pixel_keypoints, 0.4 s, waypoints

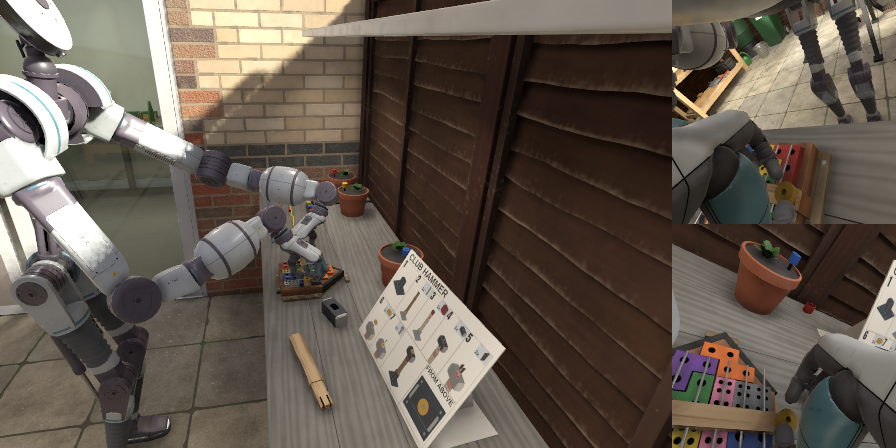R -95 189 1352, -1 90 43, 98 10 -19, 15, tips 25 33 133, 26 83 135, 9 55 92. L -128 118 1503, -2 91 42, 67 -30 68, 16, tips 24 -33 133, 25 -83 135, 9 -55 93. Base. Camera 1571, 2 -91 -42

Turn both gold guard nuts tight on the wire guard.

R470522486464568488477570486t500492500i499508500m500500500 L465502500468543497463546502t500500500i500500500m500500499 B500500500
